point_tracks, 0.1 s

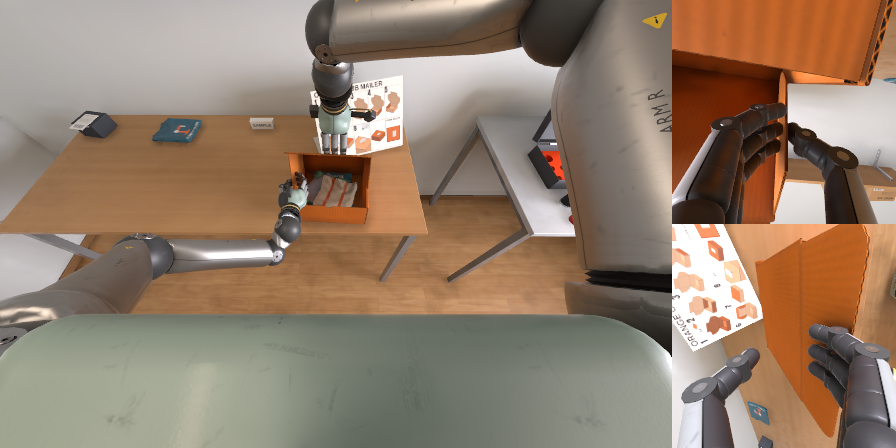R 0 -249 640, 2 11 99, -5 99 -11, 52, tips 0 -36 145, 23 34 147, 0 34 146, -23 34 147. L -147 -157 809, -3 -74 67, -100 8 4, 0, tips 0 9 144, 23 -7 145, 0 -8 146, -23 -8 146. Base. Head 0 60. Camera 1620, 0 -49 -87
0: (333.7, 110.1, 0.520)
1: (335.5, 123.8, 0.644)
2: (334.3, 147.7, 0.636)
3: (0.000, -0.036, 0.145)
4: (0.023, 0.034, 0.147)
5: (0.000, 0.034, 0.146)
6: (-0.023, 0.034, 0.147)
10: (290.9, 202.2, 0.729)
11: (291.5, 179.9, 0.810)
12: (297.0, 179.4, 0.809)
13: (0.000, 0.009, 0.144)
14: (0.023, -0.007, 0.145)
15: (0.000, -0.008, 0.146)
16: (-0.023, -0.008, 0.146)
base: (0.000, 0.000, 0.000)
head: (0.001, 1.051)

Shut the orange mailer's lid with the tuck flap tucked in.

0: (333.6, 114.6, 0.522)
1: (335.5, 127.1, 0.645)
2: (334.3, 151.4, 0.637)
4: (0.023, 0.035, 0.147)
5: (0.000, 0.034, 0.147)
6: (-0.023, 0.035, 0.147)
10: (290.3, 202.1, 0.729)
11: (291.3, 179.9, 0.810)
12: (296.8, 179.4, 0.809)
13: (0.000, -0.002, 0.138)
14: (0.023, -0.004, 0.144)
15: (0.000, -0.002, 0.143)
16: (-0.023, 0.001, 0.142)
